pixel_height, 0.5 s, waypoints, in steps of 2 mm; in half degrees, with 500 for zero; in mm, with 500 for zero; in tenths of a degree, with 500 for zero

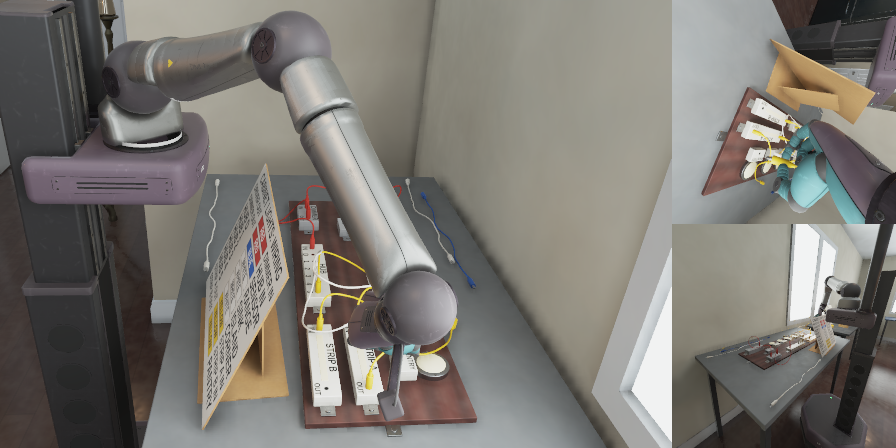R 118 531 656, 52 67 53, -83 26 49, 1, tips 18 35 106, 19 56 108, 7 45 63, -10 43 56, -22 41 51. Base. Camera 1510, 3 46 89, 100 -6 0

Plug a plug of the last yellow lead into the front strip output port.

R389345488506496502499t501503499i501496498m500500501r500500500l501500501 B500500500
